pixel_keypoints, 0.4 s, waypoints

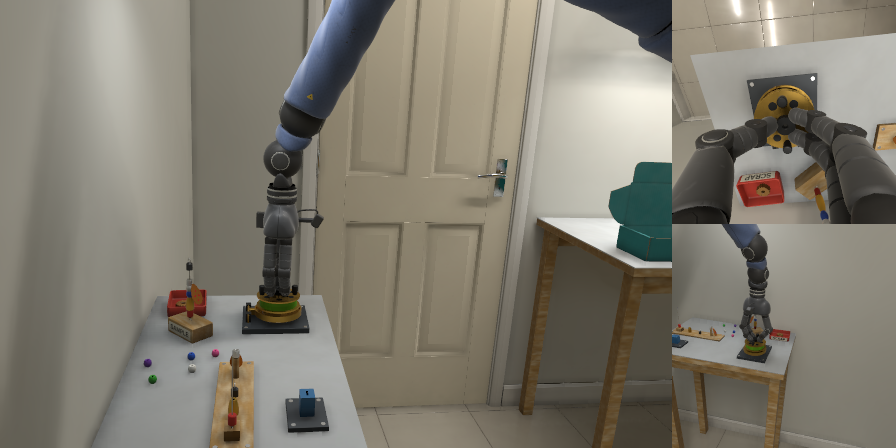R -118 126 1187, -5 97 25, -2 25 -97, 13, tips 0 -19 176, 15 15 177, -15 17 177. Base. Camera 505, 5 -97 -25

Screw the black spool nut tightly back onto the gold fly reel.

R444507499446588493440592505t500517493i500489496m500487495 B500500500
